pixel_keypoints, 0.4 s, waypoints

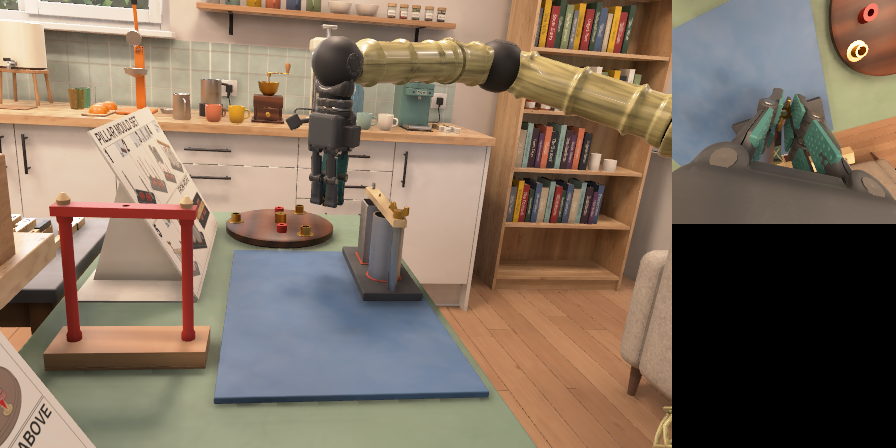R -16 -53 977, -8 95 29, 47 -22 85, 13. Camera 378, 7 -96 -28

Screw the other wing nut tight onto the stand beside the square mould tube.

R535315545527412551534411536
